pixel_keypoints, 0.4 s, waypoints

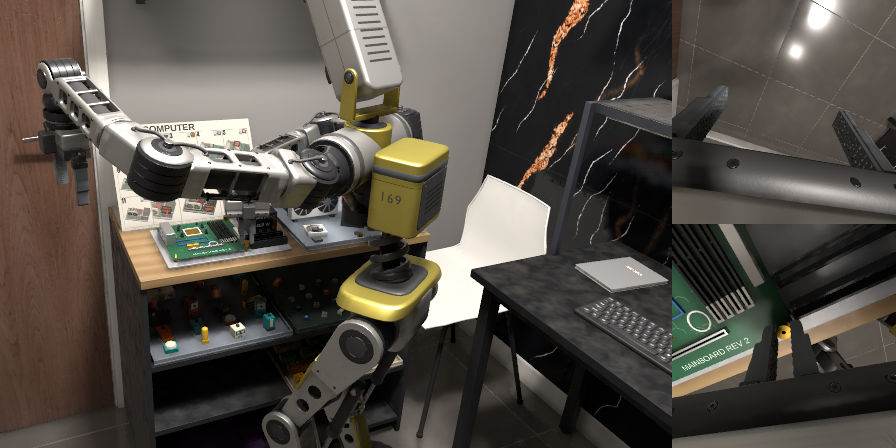R -239 40 1686, -8 90 42, 97 -3 24, 15. L -497 -68 1187, -7 91 42, 61 37 -70, 110. Base. Camera 798, 7 -91 -41

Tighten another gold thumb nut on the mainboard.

R411459500407518507414523494 L231353500 B500500500
